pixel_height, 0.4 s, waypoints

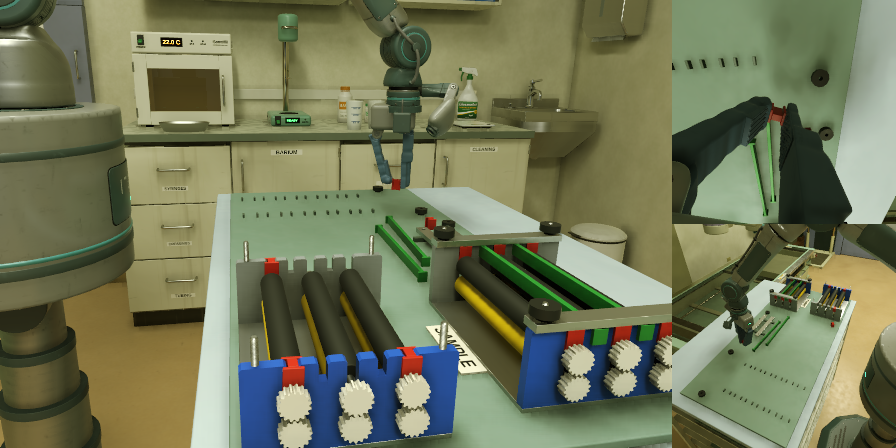R 130 207 1014, 2 100 1, 99 -2 -16, 16. Base. Camera 296, 0 28 96, 100 -1 0

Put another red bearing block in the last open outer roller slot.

R390182113499542500494 B500500500
